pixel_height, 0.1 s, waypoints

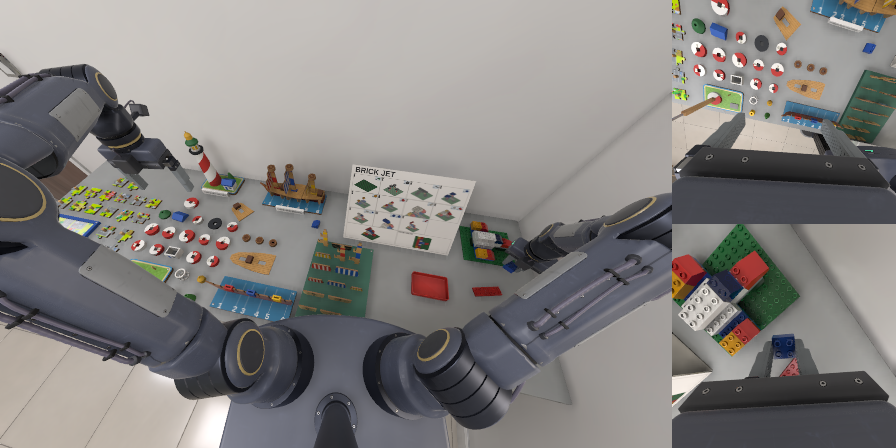R 608 717 319, 12 99 12, 68 0 -73, 31. L -428 407 397, 0 100 0, 100 0 -6, 110. Base. Camera 805, 0 83 56, 100 0 0

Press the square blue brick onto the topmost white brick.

R508258095501489500470 L164184398500500500500 B500500500
